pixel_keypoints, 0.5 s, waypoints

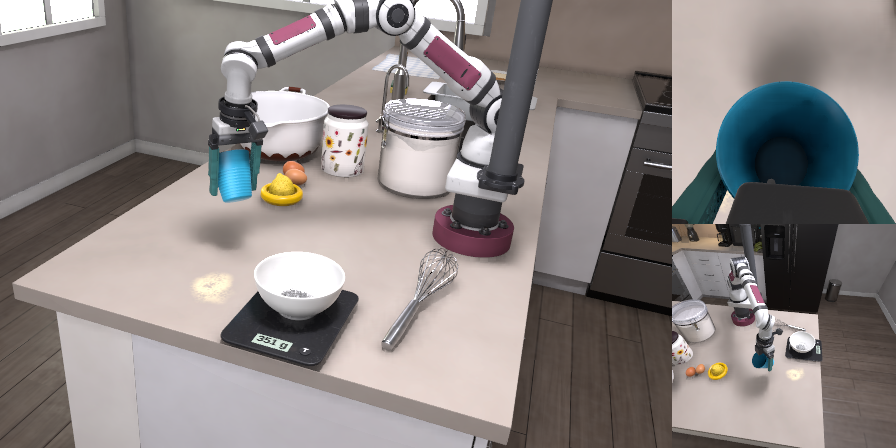R -197 -73 1230, -13 85 52, 87 -15 47, 68. Camera 625, 8 -89 -44

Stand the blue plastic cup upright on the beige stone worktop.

R394400548363453574398445569
